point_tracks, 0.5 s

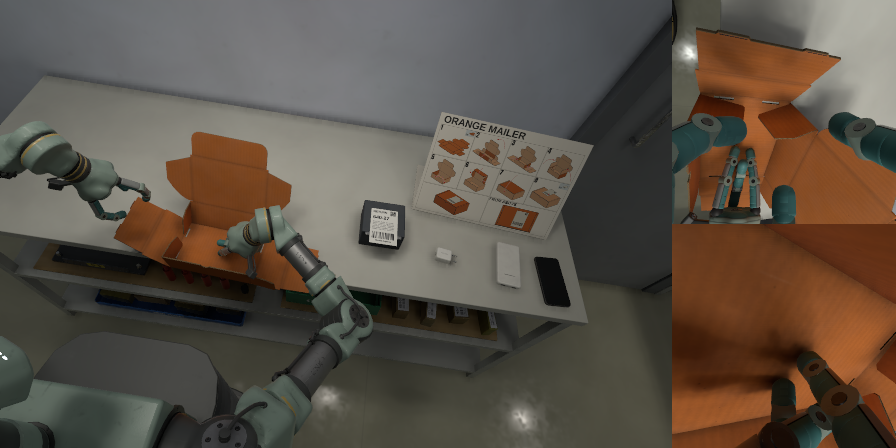R -291 69 1043, -60 29 75, -76 -49 -42, 29, tips 0 34 130, 13 12 156, -14 8 155. L -489 -58 909, 19 33 92, -55 -74 38, 62, tips 0 42 146, 32 -18 145, -33 -19 146. Base. Camera 1754, 9 -54 -84
0: (247.3, 237.0, 0.954)
1: (236.2, 252.6, 1.054)
2: (220.3, 244.2, 1.033)
3: (0.000, 0.034, 0.130)
4: (0.013, 0.012, 0.156)
5: (-0.014, 0.008, 0.155)
10: (89.4, 176.1, 0.798)
11: (123.0, 186.6, 0.924)
12: (135.0, 211.3, 0.893)
13: (0.000, 0.042, 0.146)
14: (0.032, -0.018, 0.145)
15: (-0.033, -0.019, 0.146)
base: (0.000, 0.000, 0.000)

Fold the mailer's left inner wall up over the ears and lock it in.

0: (247.1, 239.7, 0.967)
1: (237.2, 257.0, 1.066)
2: (220.4, 248.0, 1.045)
4: (0.013, 0.013, 0.155)
5: (-0.013, -0.018, 0.148)
10: (57.7, 170.2, 0.860)
11: (94.5, 191.0, 0.983)
12: (93.1, 215.8, 0.930)
13: (0.000, 0.043, 0.147)
14: (0.036, -0.021, 0.146)
15: (-0.037, -0.021, 0.147)
